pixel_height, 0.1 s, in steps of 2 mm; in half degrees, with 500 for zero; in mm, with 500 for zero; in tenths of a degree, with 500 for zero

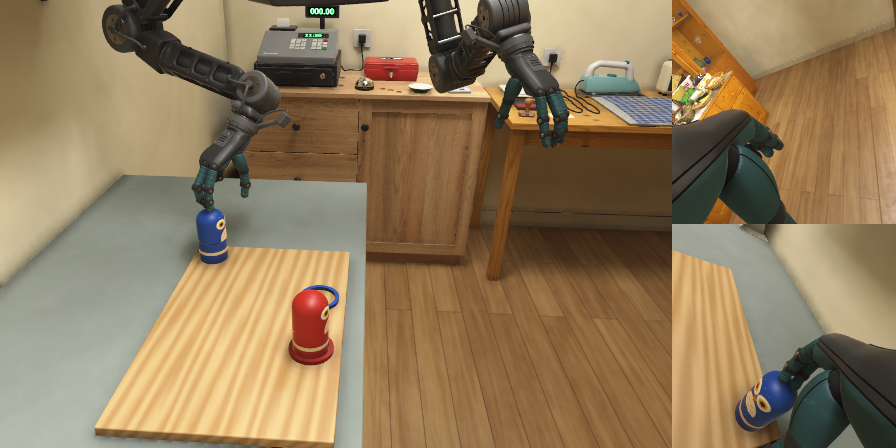R -219 461 989, -1 100 0, -72 -1 -69, 71, tips 15 4 125, 24 90 126, 7 90 124, -10 41 66. L 349 301 948, 0 100 0, -52 0 85, 96, tips 15 12 123, 21 -106 124, 4 -106 125, -13 -107 122. Base. Camera 1405, 1 47 89, 100 -1 0

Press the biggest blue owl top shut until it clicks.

R227201466501500499499t500500500i500501500m500500501r500500500 L522130552 B500500500
